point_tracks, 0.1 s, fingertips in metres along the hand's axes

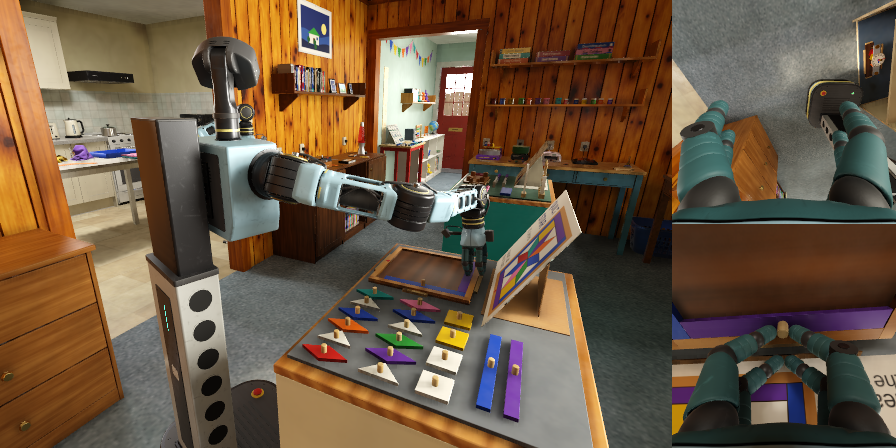R 411 136 1061, 13 96 23, 52 -26 81, 12, tips 19 -15 130, 19 13 131, -19 8 129, -19 -8 129. L -361 -232 1491, 0 95 31, 68 23 -70, 112, tips 19 66 131, 19 -66 131, -19 -66 131, -19 66 131. Base. Camera 504, 0 -95 -31
0: (472.5, 230.0, 1.034)
1: (473.4, 271.1, 1.049)
2: (475.6, 267.2, 1.074)
3 thumb: (0.019, -0.015, 0.130)
4 index: (0.019, 0.013, 0.131)
5 middle: (-0.019, 0.008, 0.129)
6 ring: (-0.019, -0.008, 0.129)
10: (245.7, 137.4, 1.454)
11: (256.3, 169.0, 1.445)
12: (240.1, 165.2, 1.537)
13 thumb: (0.019, 0.066, 0.131)
14 index: (0.019, -0.066, 0.131)
15 middle: (-0.019, -0.066, 0.131)
16 ring: (-0.019, 0.066, 0.131)
base: (0.000, 0.000, 0.000)

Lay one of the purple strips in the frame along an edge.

0: (472.6, 230.0, 1.034)
1: (473.2, 271.4, 1.046)
2: (475.8, 266.8, 1.076)
3 thumb: (0.019, -0.017, 0.130)
4 index: (0.019, 0.017, 0.131)
5 middle: (-0.019, 0.013, 0.129)
6 ring: (-0.019, -0.013, 0.129)
